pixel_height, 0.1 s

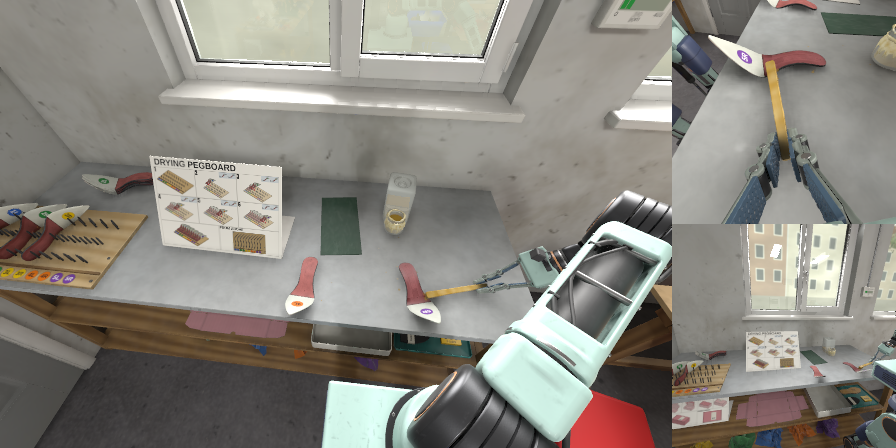R 434 731 398, -71 70 4, -18 -24 95, 13. Base. Head 6 49. Camera 764, 0 75 66, 100 0 0

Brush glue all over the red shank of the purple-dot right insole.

R475285036500500500496 B500500500 E499500
